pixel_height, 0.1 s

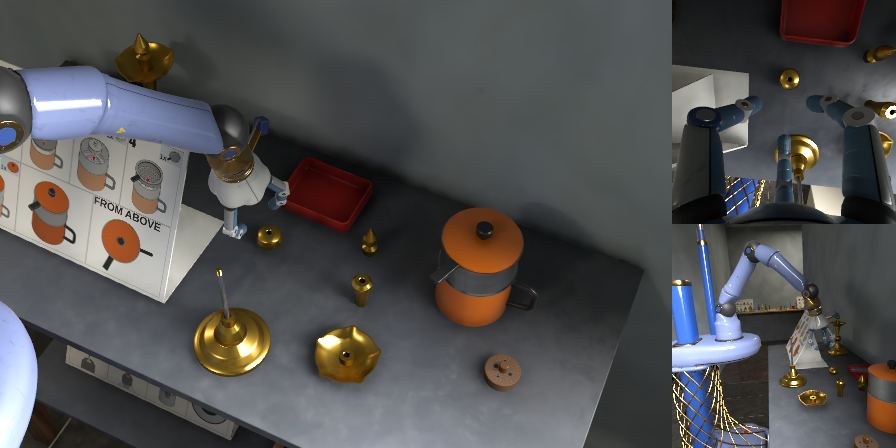R -143 1146 910, 6 96 26, 63 17 -76, 58, tips 0 -37 146, 32 18 147, -32 19 146. Base. Camera 1296, 0 79 61, 100 1 0

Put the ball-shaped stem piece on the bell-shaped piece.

R262215095497498496501t500500500i500500499m500500500 B500500500
